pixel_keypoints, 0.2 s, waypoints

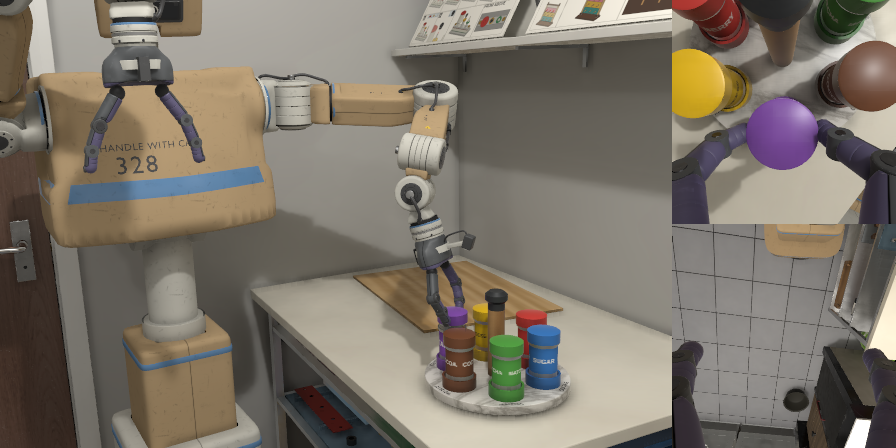R -260 -91 964, 4 98 21, 88 -13 46, 126, tips 0 -74 146, 0 74 147. L 216 165 1309, 29 95 5, -51 20 -84, 47, tips 0 31 146, 0 -33 146. Base. Camera 568, -4 -98 -21

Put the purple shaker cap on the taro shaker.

R302266500256407500362392500 L596548502608646507618634498t500470488i500544481 B500500500
